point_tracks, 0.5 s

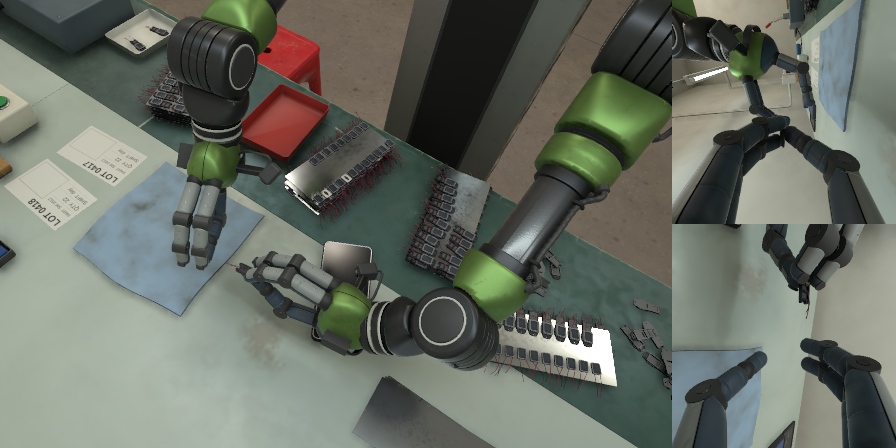R -171 36 586, -17 98 2, -2 2 -100, 36, tips 0 -27 145, 12 26 146, -12 26 146. L -92 63 560, -90 -42 12, -21 66 72, 0, tips 0 8 145, 12 -6 146, -12 -8 146. Camera 621, 9 -54 -84
0: (215.1, 157.8, 0.584)
1: (206.0, 250.0, 0.614)
2: (192.0, 253.6, 0.558)
3: (0.000, -0.027, 0.145)
4: (0.012, 0.026, 0.146)
5: (-0.012, 0.026, 0.146)
10: (348.7, 319.2, 0.546)
11: (258.1, 279.7, 0.568)
12: (259.7, 270.1, 0.553)
13: (0.000, 0.008, 0.145)
14: (0.012, -0.006, 0.146)
15: (-0.012, -0.008, 0.146)

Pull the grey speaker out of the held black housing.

0: (236.8, 154.2, 0.572)
1: (212.0, 248.4, 0.589)
2: (196.5, 245.6, 0.533)
10: (348.7, 319.1, 0.546)
11: (258.1, 279.7, 0.568)
12: (259.7, 270.0, 0.553)
13: (0.000, 0.003, 0.142)
14: (0.012, -0.001, 0.143)
15: (-0.012, -0.004, 0.144)
